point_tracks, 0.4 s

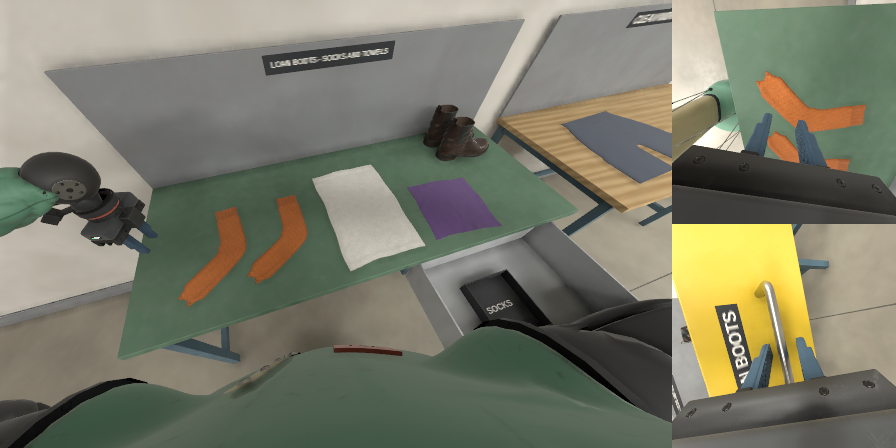R 741 427 736, 1 -41 91, 17 90 40, 34. L -469 44 555, 0 59 81, -5 -81 59, 34. Base. Head -8 54. Camera 918, 0 -59 -81
0: (599.5, 393.4, 0.626)
1: (562.5, 347.6, 0.725)
2: (558.8, 358.6, 0.746)
10: (105.4, 210.0, 0.458)
11: (150.5, 231.7, 0.570)
12: (140.9, 250.2, 0.539)
base: (0.000, 0.000, 0.000)
head: (-0.140, 0.942)

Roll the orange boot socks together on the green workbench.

0: (610.7, 404.2, 0.600)
1: (570.8, 355.2, 0.699)
2: (566.7, 366.3, 0.721)
10: (105.4, 210.0, 0.458)
11: (150.5, 231.6, 0.571)
12: (140.9, 250.2, 0.539)
